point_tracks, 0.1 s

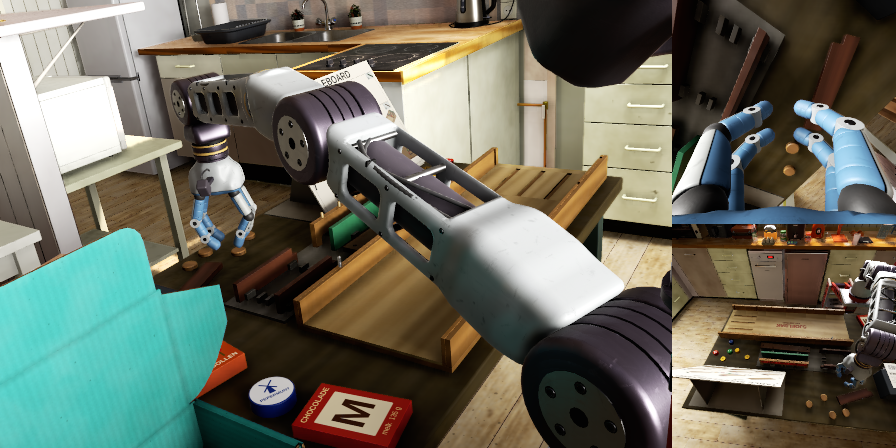R -194 23 1173, 12 91 39, -99 10 9, 23, tips 18 -20 147, 18 19 146, -18 19 147, -18 -19 147. Base. Camera 543, -12 -91 -39
0: (214.4, 172.6, 1.127)
1: (239.0, 234.4, 1.171)
2: (215.6, 236.7, 1.175)
3: (0.018, -0.020, 0.147)
4: (0.018, 0.019, 0.146)
5: (-0.018, 0.019, 0.147)
6: (-0.018, -0.019, 0.147)
base: (0.000, 0.000, 0.000)

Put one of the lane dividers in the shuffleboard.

0: (202.0, 169.9, 1.112)
1: (232.1, 232.5, 1.155)
2: (199.1, 235.0, 1.163)
3: (0.018, -0.030, 0.147)
4: (0.018, 0.029, 0.146)
5: (-0.018, 0.029, 0.147)
6: (-0.018, -0.029, 0.147)
